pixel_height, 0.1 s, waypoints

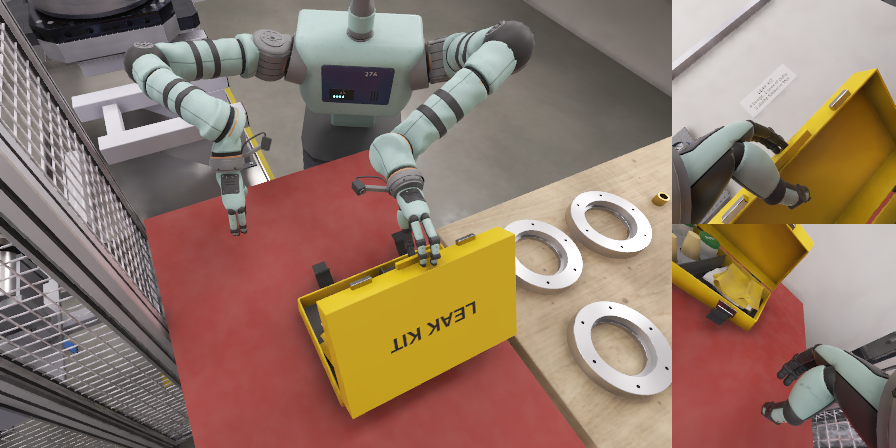R -178 668 495, 0 100 0, 9 0 -100, 34, tips 13 16 104, 18 62 105, 4 63 105. L 153 557 345, 16 67 -72, -15 74 66, 54, tips 12 -8 105, 18 -71 105, 3 -78 104. Base. Camera 792, 2 81 59, 100 -3 0

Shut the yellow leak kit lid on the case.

R242221123500499500501t500499500m500500500 L410256209507503502482t500500500i500503500m502517500 B500500500
